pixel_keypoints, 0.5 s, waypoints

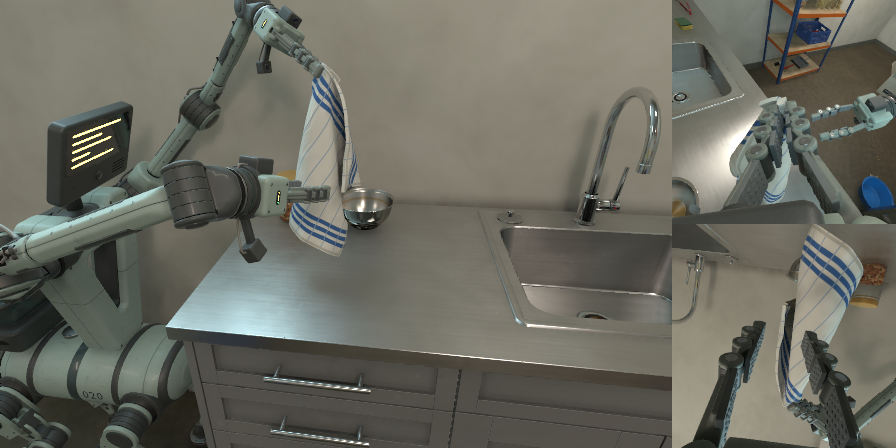R -48 -55 671, 47 -9 88, -87 -20 44, 44. L -34 -284 759, 57 69 -44, -58 -5 -82, 4. Camera 1406, -2 -90 -44

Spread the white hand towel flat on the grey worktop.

R450438583504441574475434568 L447221500477266503483271497
